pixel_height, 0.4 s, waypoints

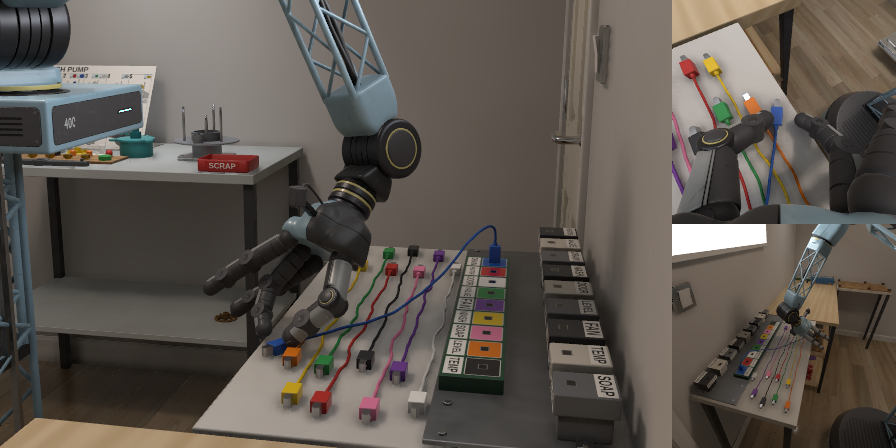R -68 366 1031, -47 73 -49, -71 2 70, 27, tips 0 -26 176, 30 124 157, 0 25 178, -30 125 157. Base. Camera 394, 0 22 97, 100 0 0

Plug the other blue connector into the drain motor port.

R281332018500500500501t500499501i500500500m500500500r500500500
